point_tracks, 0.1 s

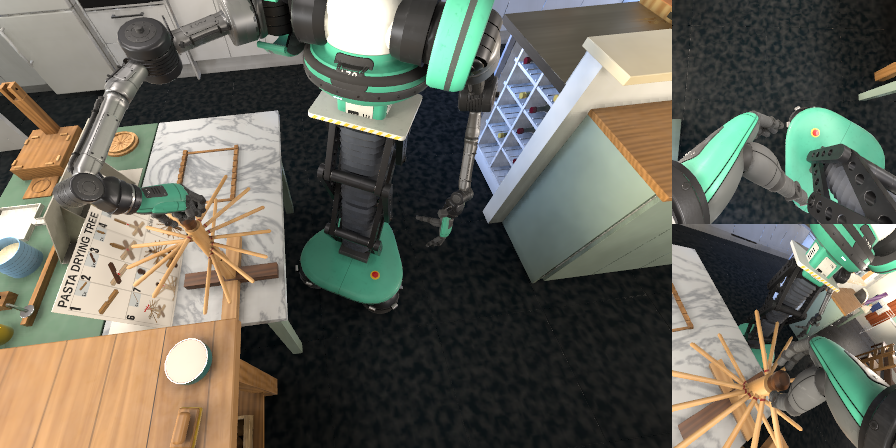R -354 -17 724, 3 53 85, 80 -53 30, 40, tips 15 19 124, 24 74 125, 7 74 125, -10 40 66, -21 39 60. L 349 28 1222, -59 12 80, -40 -90 -16, 96, tips 15 12 123, 21 -106 124, 4 -106 125, -13 -107 122, -28 -104 102. Base. Camera 1718, -3 -53 -85
0: (157.7, 182.8, 0.623)
1: (171.8, 222.4, 0.715)
2: (196.1, 209.1, 0.733)
3: (0.015, 0.019, 0.124)
4: (0.024, 0.074, 0.125)
5: (0.007, 0.074, 0.125)
6: (-0.010, 0.040, 0.066)
7: (-0.021, 0.039, 0.060)
10: (450.0, 226.7, 1.127)
11: (417.8, 216.9, 1.213)
12: (428.2, 243.3, 1.231)
13: (0.015, 0.012, 0.123)
14: (0.021, -0.106, 0.124)
15: (0.004, -0.106, 0.125)
16: (-0.013, -0.107, 0.122)
17: (-0.028, -0.104, 0.102)
base: (0.000, 0.000, 0.000)

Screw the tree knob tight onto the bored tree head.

0: (157.8, 183.0, 0.622)
1: (172.3, 222.1, 0.716)
2: (195.6, 209.5, 0.733)
3: (0.015, 0.022, 0.124)
4: (0.024, 0.071, 0.125)
5: (0.007, 0.071, 0.125)
7: (-0.021, 0.039, 0.059)
